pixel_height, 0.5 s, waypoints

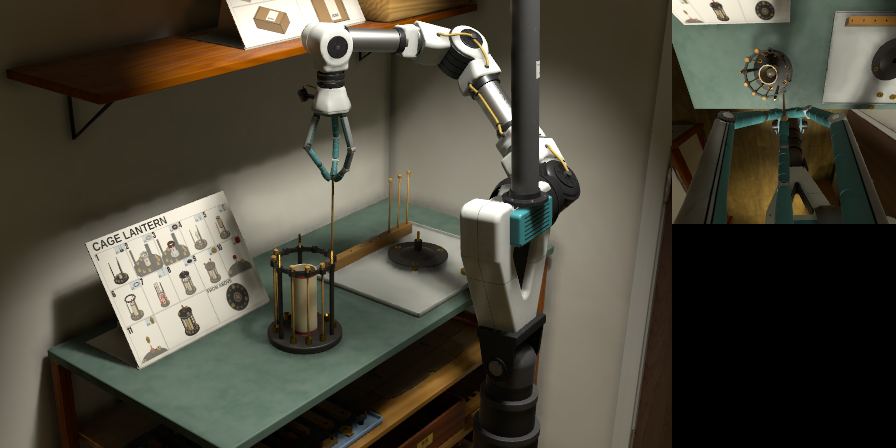R -9 712 1982, 1 100 -1, 94 -1 34, 7, tips 0 -8 198, 8 5 199, -10 6 199. Base. Camera 1108, 0 38 92, 100 0 0

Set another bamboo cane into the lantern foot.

R331179386501501499493t500510496i483491493m517491493 B500500500
